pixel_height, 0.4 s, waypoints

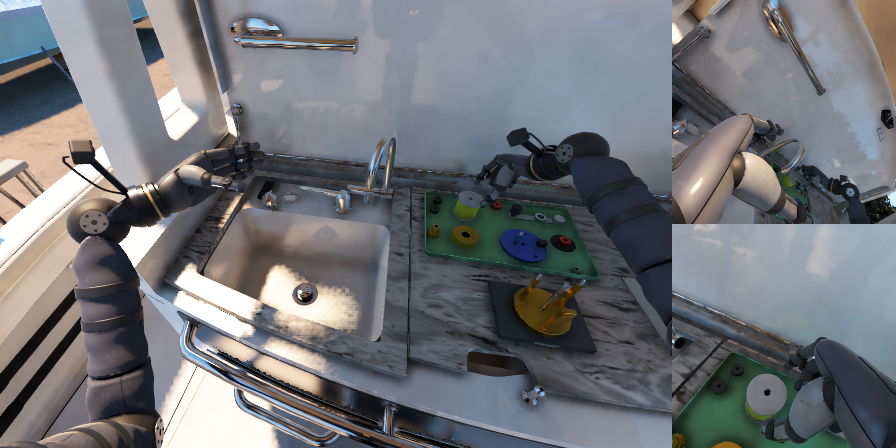R 347 460 558, -37 93 5, 15 0 99, 45, tips 15 6 124, 15 88 126, 6 44 74, -10 40 66, -22 39 59. L -145 286 410, 100 -7 2, 1 -7 -100, 96, tips 15 12 123, 21 -106 124, 4 -106 125, -13 -107 122, -28 -104 102. Base. Camera 543, 0 72 70, 100 0 0

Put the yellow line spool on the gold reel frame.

R470200049500500500499t500501500i500501499m500500500r500499500l500500499 L246166256 B500500500
